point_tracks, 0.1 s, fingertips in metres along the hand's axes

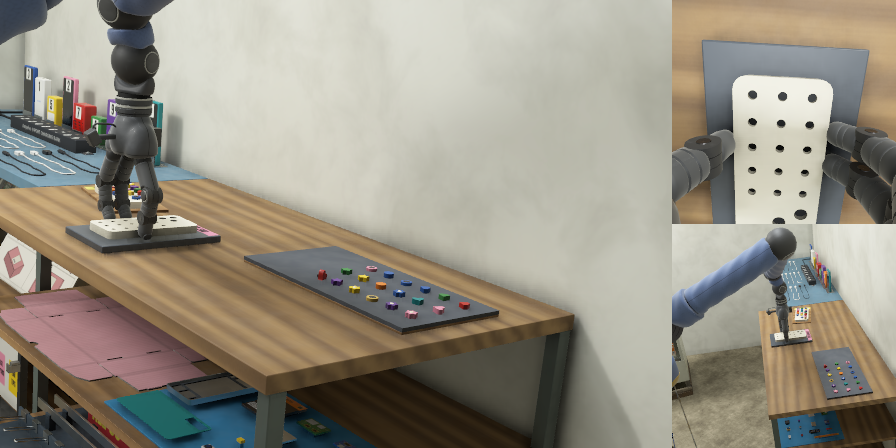R -344 -8 1672, -8 97 23, -62 -22 75, 76, tips 0 -53 177, 15 45 176, -15 45 176. Base. Camera 429, 9 -97 -22
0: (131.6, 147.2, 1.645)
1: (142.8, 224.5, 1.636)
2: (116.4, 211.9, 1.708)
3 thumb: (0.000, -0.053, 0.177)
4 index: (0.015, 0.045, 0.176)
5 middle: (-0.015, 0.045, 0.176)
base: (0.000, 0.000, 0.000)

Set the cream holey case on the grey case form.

0: (131.7, 148.1, 1.645)
1: (140.8, 224.4, 1.642)
2: (118.5, 213.7, 1.703)
3 thumb: (0.000, -0.051, 0.177)
4 index: (0.015, 0.044, 0.176)
5 middle: (-0.015, 0.044, 0.176)
